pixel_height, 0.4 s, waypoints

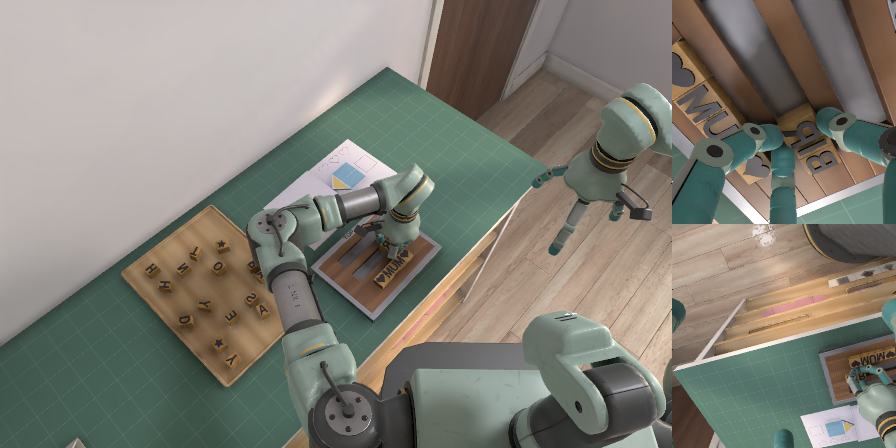R 422 739 499, 0 100 0, -100 0 1, 142, tips 0 -82 147, 71 41 147, -71 41 147. L 141 1013 587, -3 100 1, -73 -3 68, 19, tips 0 34 147, 7 -5 147, -7 -5 147. Base. Camera 1046, 1 84 54, 100 -1 0

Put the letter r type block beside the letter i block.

R569213306500500500500 L392247032500500500510t500509500i503498500m496499500 B500500499
